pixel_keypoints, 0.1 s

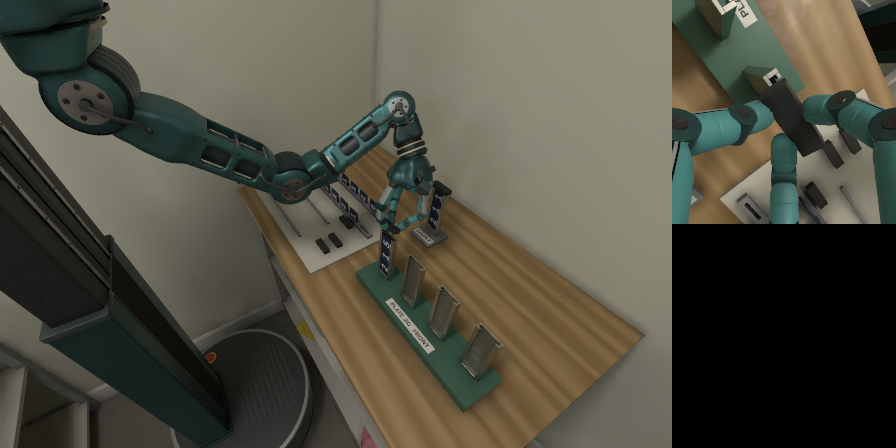R 130 -2 722, -25 88 42, -85 -40 34, 20, tips 0 -17 150, 19 11 151, -13 8 150. Base. Camera 1551, -5 -72 -69

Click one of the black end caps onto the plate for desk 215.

R575429501562507506552499499t500506497i485491493m510494494 B500500500
